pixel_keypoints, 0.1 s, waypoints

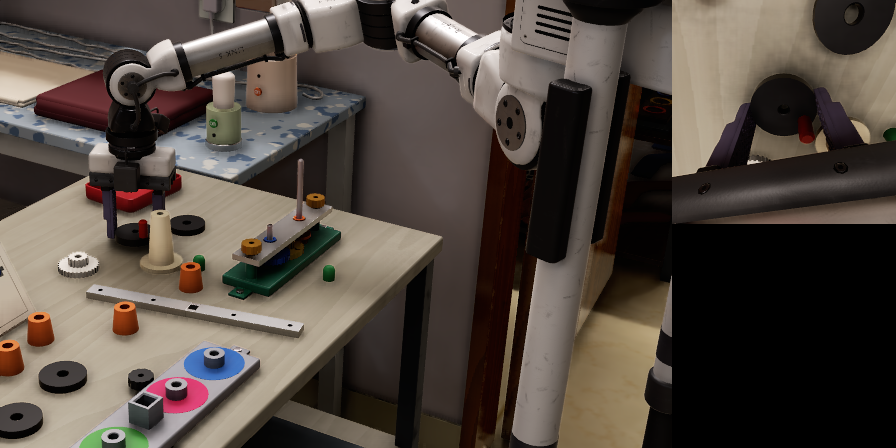R -284 8 1585, -4 91 42, 100 7 -4, 55. Base. Camera 716, 4 -90 -43

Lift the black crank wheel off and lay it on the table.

R297398502278513502323518502 B501500500
